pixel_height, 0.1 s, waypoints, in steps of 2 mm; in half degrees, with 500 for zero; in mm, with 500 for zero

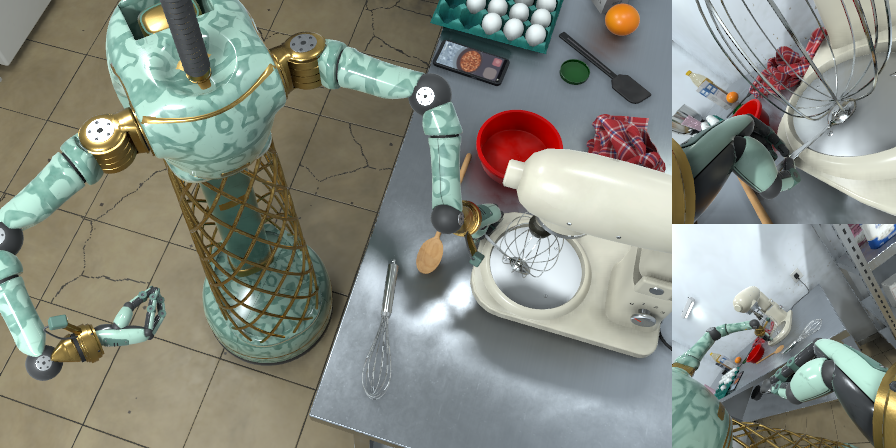R -346 1163 448, 39 5 92, 89 26 -39, 0, tips 11 34 104, 18 40 105, 3 41 105. L 248 1325 627, 7 100 -2, -76 4 -65, 0, tips 15 -28 91, 16 -44 92, 5 -33 62. Camera 2273, -3 90 44, 100 3 0

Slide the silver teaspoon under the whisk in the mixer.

R153293555500500500500t501504499i500500499m500500500 L484233474t501492497i502508495m500500500
